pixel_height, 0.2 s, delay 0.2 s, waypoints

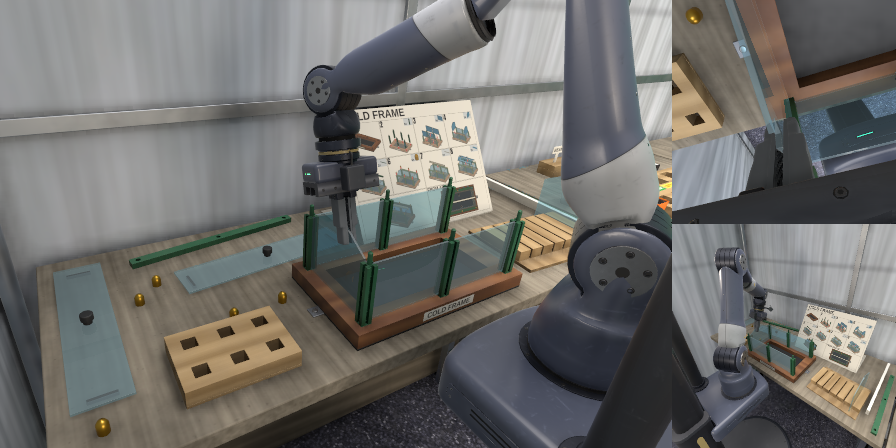R 38 347 633, 16 95 -25, 85 0 52, 3. Base. Camera 504, 3 46 89, 100 -6 0

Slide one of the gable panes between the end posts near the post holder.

R345236156500500500517 B500500500
